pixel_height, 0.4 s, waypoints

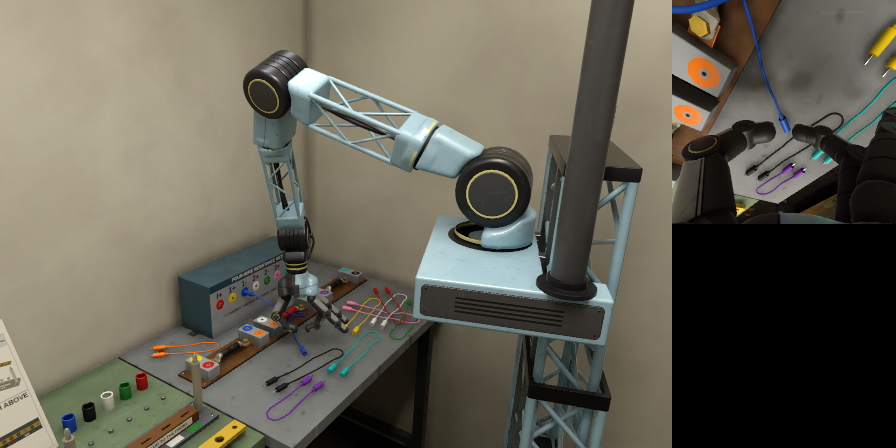R -89 777 1344, 7 99 -13, 100 -7 0, 19, tips 0 -22 158, 30 124 157, 0 20 160, -30 123 159. Base. Camera 832, 0 32 95, 100 -1 0

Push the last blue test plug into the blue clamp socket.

R301335039499478499499t500500500i500500500m500500500r500502498 B500500500
